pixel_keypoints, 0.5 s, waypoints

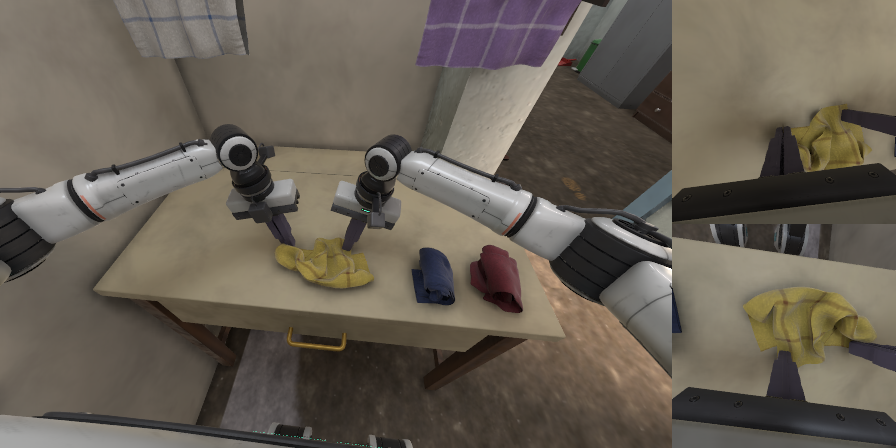R 29 49 611, -22 61 76, -95 -31 -3, 0. L -112 44 599, 20 65 73, 98 -13 -16, 2. Base. Head 6 49. Camera 1286, 0 -66 -75

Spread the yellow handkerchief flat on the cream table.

R532478469534535468509526477 L432474500455525501449527499 B500500500
